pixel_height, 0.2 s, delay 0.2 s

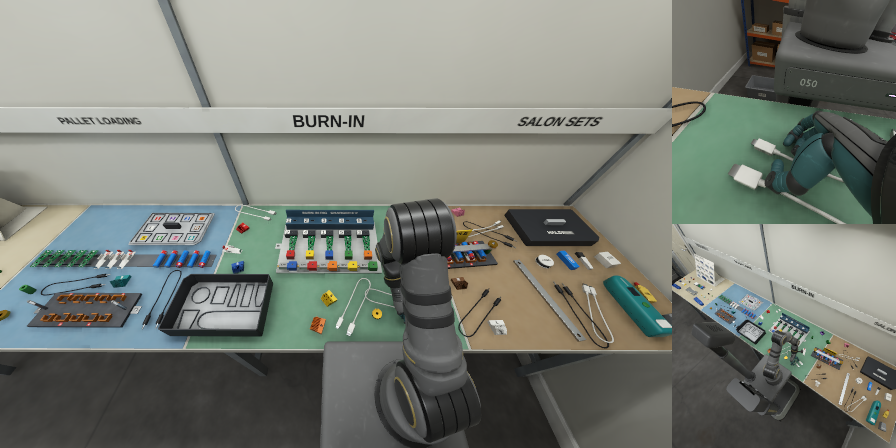R 235 694 263, 57 82 -1, -30 19 -93, 13, tips 14 21 90, 14 57 91, 5 37 62. Base. Head 0 48. Camera 699, 0 74 67, 100 0 0

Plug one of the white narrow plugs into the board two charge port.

R410311000500500500501t500500500i500500501m500500500 B500500500
